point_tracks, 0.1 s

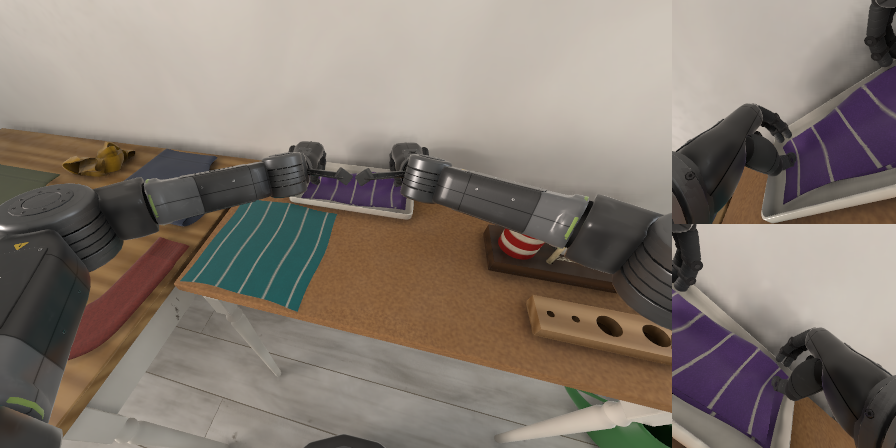R 152 -121 665, 8 28 96, 1 -96 28, 23, tips 15 28 124, 24 66 125, 6 66 126, -10 40 66, -22 39 60. L -46 -129 684, 8 29 96, -13 95 -27, 23, tips 15 -28 125, 24 -66 125, 6 -66 125, -10 -40 66, -21 -39 59. Base. Head 12 36. Camera 452, -4 -68 -73
0: (403.9, 147.6, 0.550)
1: (396.6, 182.1, 0.659)
2: (395.6, 166.3, 0.671)
3: (0.015, 0.028, 0.124)
4: (0.024, 0.066, 0.125)
5: (0.006, 0.066, 0.126)
6: (-0.010, 0.040, 0.066)
7: (-0.022, 0.039, 0.060)
10: (308.9, 146.2, 0.569)
11: (315.7, 180.1, 0.678)
12: (318.1, 164.9, 0.690)
13: (0.015, -0.028, 0.125)
14: (0.024, -0.066, 0.125)
15: (0.006, -0.066, 0.125)
16: (-0.010, -0.040, 0.066)
17: (-0.021, -0.039, 0.059)
base: (0.000, 0.000, 0.000)
head: (0.202, 0.621)

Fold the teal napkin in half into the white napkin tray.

0: (404.6, 143.3, 0.542)
1: (397.0, 179.1, 0.650)
2: (396.1, 163.0, 0.663)
3: (0.015, 0.027, 0.125)
5: (0.006, 0.067, 0.126)
6: (-0.010, 0.040, 0.065)
10: (308.1, 141.9, 0.562)
11: (315.1, 176.9, 0.671)
12: (317.6, 161.6, 0.683)
15: (0.006, -0.067, 0.125)
16: (-0.010, -0.040, 0.065)
head: (0.200, 0.620)
